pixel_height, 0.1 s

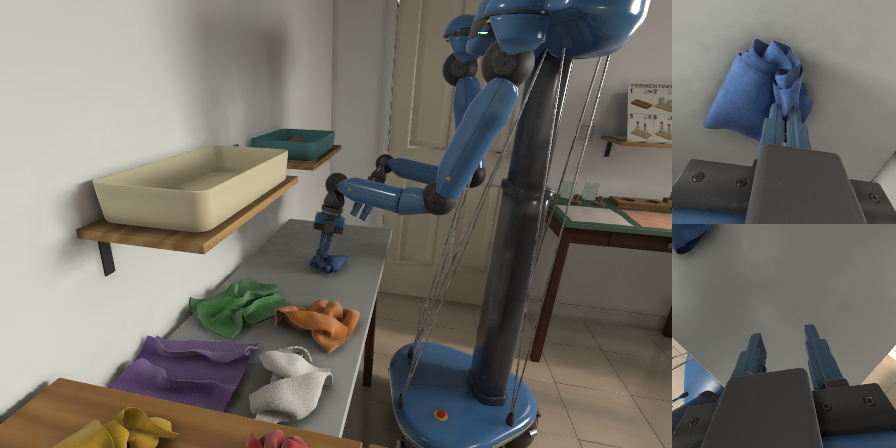R 98 488 1409, -45 83 -34, -60 0 80, 44. L -29 528 1152, -18 97 -13, -98 -18 1, 7. Base. Camera 577, 1 35 94, 100 -2 0

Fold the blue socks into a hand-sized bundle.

R358214090 L321250049499503503518 B500500500
